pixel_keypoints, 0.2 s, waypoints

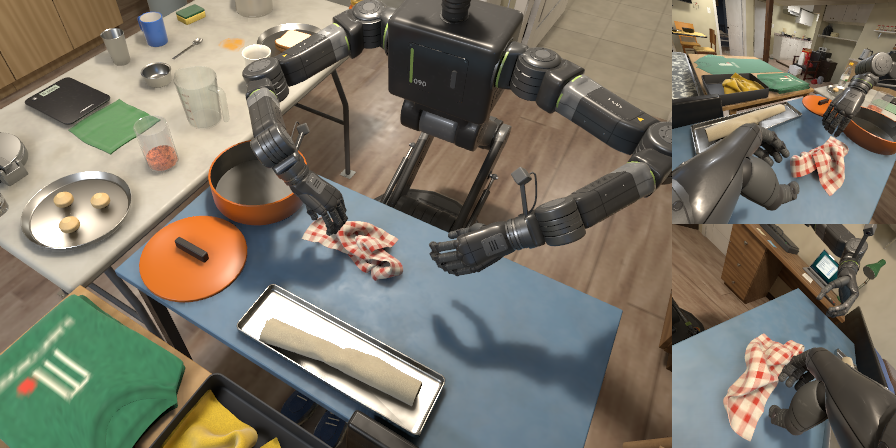R -25 -12 1126, 0 65 76, 92 29 -25, 36, tips 15 22 124, 21 72 126, 4 72 125, -13 73 121, -27 75 109. L 221 35 998, -44 2 90, 79 -46 40, 36, tips 15 -21 125, 21 -72 125, 4 -73 125, -12 -73 121, -28 -75 109. Base. Camera 1691, 0 -65 -76

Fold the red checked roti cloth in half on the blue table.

R488435500478486500500496500t500500500i500500500m500500500r500500500l500500500 L650526500616516499599533501t500500499i500500500m500500500r500500500 B500478500
